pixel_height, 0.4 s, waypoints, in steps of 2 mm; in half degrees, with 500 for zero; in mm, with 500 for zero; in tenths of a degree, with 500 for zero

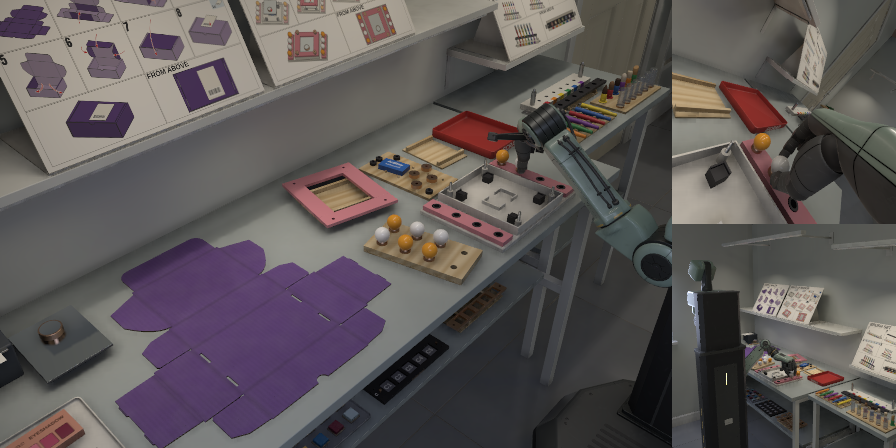R 434 769 1373, 6 96 28, 25 -29 92, 11, tips 20 36 149, 21 78 150, 8 54 75, -13 51 68. Base. Camera 1623, -1 57 82, 100 2 0

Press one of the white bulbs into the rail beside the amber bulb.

R521164421500500500489t505528490i504472490m500500500r500499500 B500500500
